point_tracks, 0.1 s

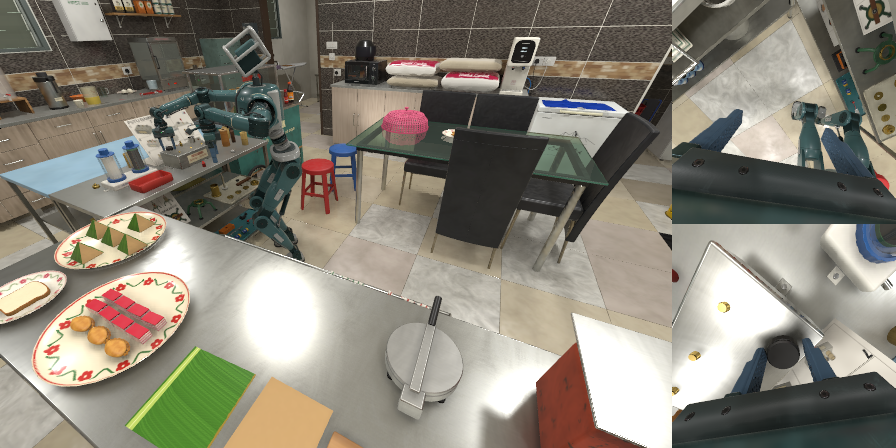R -1049 -478 1759, 0 82 58, -90 25 -35, 51. L -593 -335 1378, 1 82 57, -30 -54 78, 110. Base. Camera 700, -1 -82 -57
0: (161.2, 127.5, 1.690)
1: (174.3, 146.0, 1.772)
2: (161.8, 147.8, 1.747)
10: (208.0, 130.3, 1.310)
11: (215.0, 150.4, 1.429)
12: (214.2, 159.7, 1.327)
base: (0.000, 0.000, 0.000)

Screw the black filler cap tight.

0: (161.2, 127.6, 1.690)
1: (173.4, 145.2, 1.783)
2: (162.7, 148.6, 1.735)
10: (207.9, 130.2, 1.310)
11: (215.0, 150.4, 1.429)
12: (214.1, 159.6, 1.327)
